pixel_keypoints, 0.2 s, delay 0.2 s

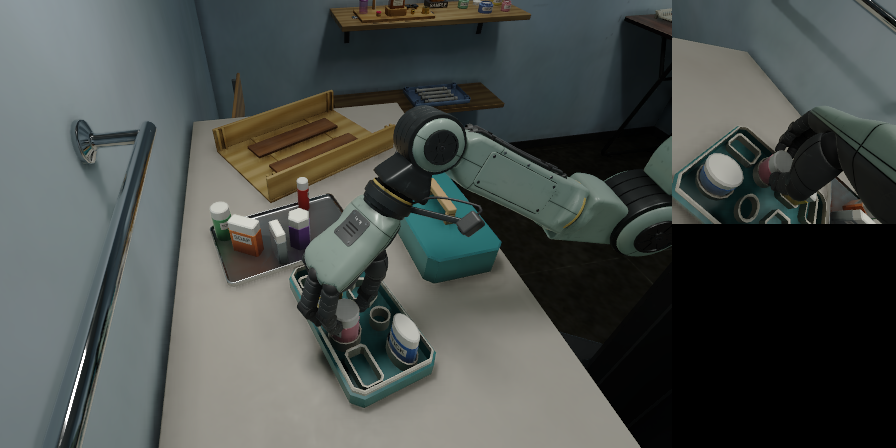R 14 123 575, -2 74 67, -83 36 -42, 31, tips 20 30 148, 31 80 150, 8 81 149, -13 51 67. Base. Camera 553, 0 -74 -67

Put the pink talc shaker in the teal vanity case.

R511546507519623500498640512t502526492i498488496m499487495r500500500 B500500500
